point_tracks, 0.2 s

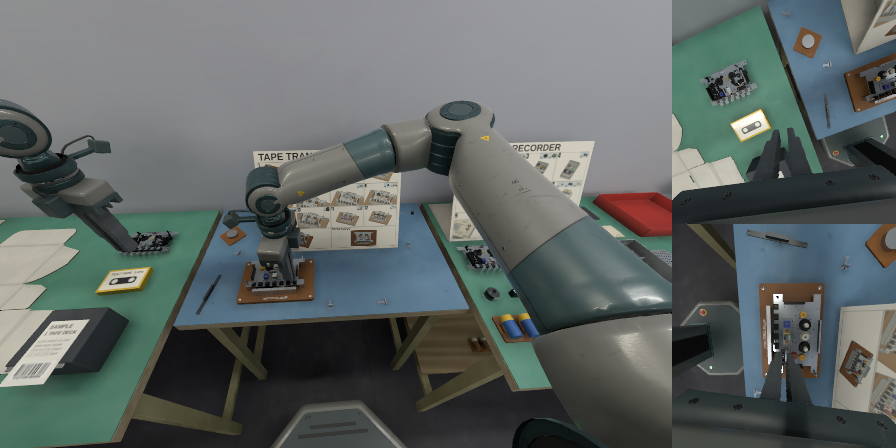R -122 128 580, 0 72 70, 9 -70 71, 8. L -475 47 504, 0 71 70, 99 12 -12, 14. Base. Camera 557, 0 -71 -70
0: (279.7, 241.8, 0.496)
1: (286.5, 276.9, 0.570)
2: (289.1, 267.8, 0.590)
10: (81.9, 202.1, 0.420)
11: (130.4, 244.7, 0.502)
12: (117.3, 242.7, 0.506)
base: (0.000, 0.000, 0.000)

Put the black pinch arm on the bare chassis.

0: (279.7, 242.6, 0.498)
1: (286.9, 276.2, 0.574)
2: (288.8, 269.6, 0.589)
10: (82.0, 202.1, 0.420)
11: (130.5, 244.7, 0.502)
12: (117.4, 242.7, 0.506)
